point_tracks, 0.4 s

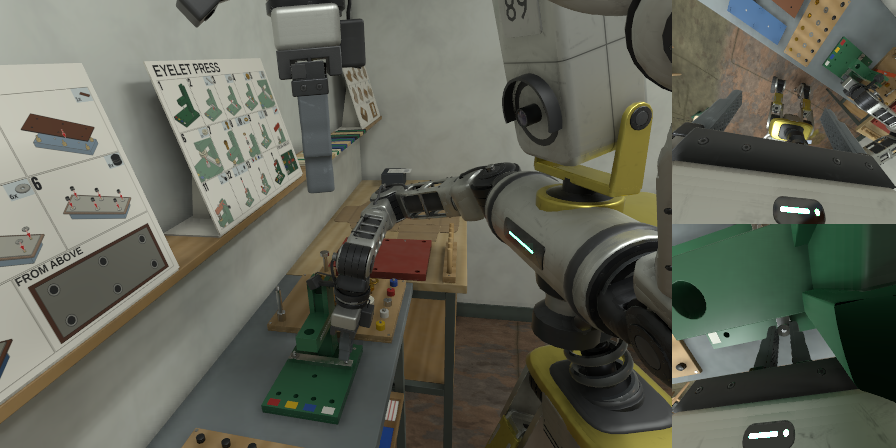R 20 259 872, -7 92 39, 27 -36 89, 17. L -15 -58 387, 8 93 35, -4 -35 94, 110. Base. Camera 1429, -8 -93 -35
0: (350.1, 299.8, 0.824)
1: (342.6, 355.0, 0.855)
2: (347.1, 343.8, 0.888)
10: (305.5, 13.7, 0.345)
11: (318.6, 146.5, 0.448)
12: (319.1, 177.4, 0.326)
base: (0.000, 0.000, 0.000)

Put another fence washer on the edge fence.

0: (350.1, 306.8, 0.830)
1: (344.1, 358.9, 0.868)
2: (346.6, 352.7, 0.886)
